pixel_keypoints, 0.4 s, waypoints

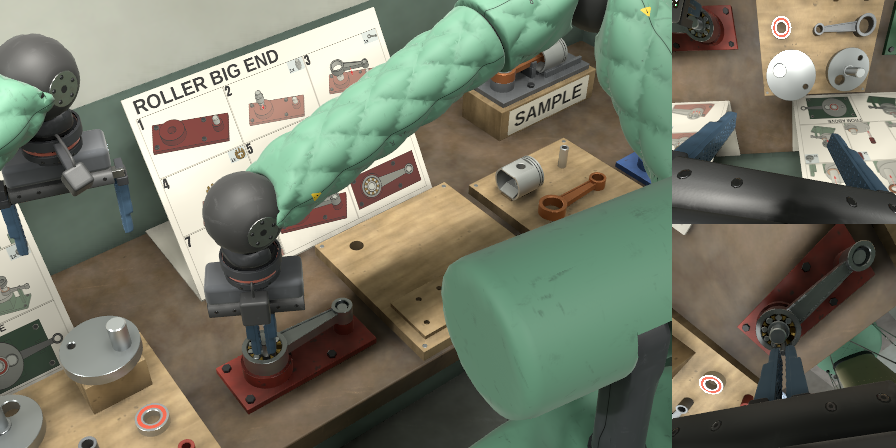R -89 145 1076, 5 76 65, 100 -8 2, 6. L -306 9 1028, 0 76 66, -94 22 -25, 110. Camera 1743, -5 -76 -65

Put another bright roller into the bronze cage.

R418572501421677501437676501 L218386498183528498296492498
